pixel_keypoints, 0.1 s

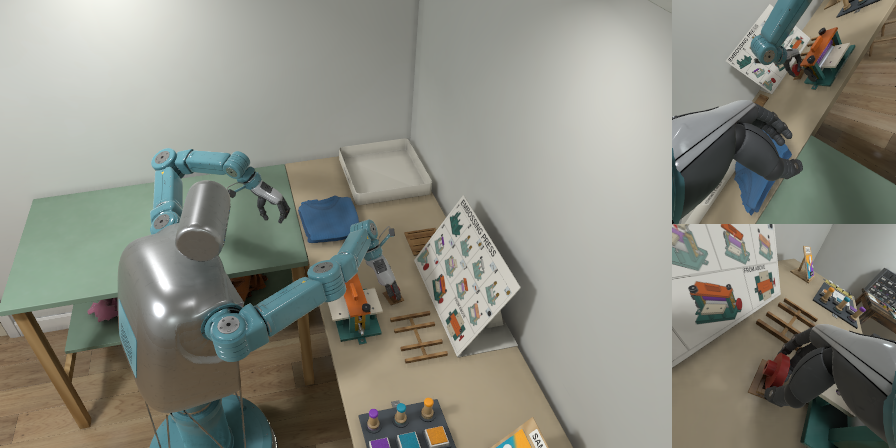R 181 216 1876, 27 66 70, 26 65 -71, 32, tips 14 17 124, 24 80 126, 5 47 122. L -211 -22 1950, 3 76 65, -99 -8 14, 35, tips 15 -22 125, 24 -72 125, 6 -72 125. Base. Camera 1423, -3 -76 -65

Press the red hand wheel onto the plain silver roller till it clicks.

R547563499553591496556603502t502519496i498481497m500498501 Lt501501500i500500500m500500499 B500500500
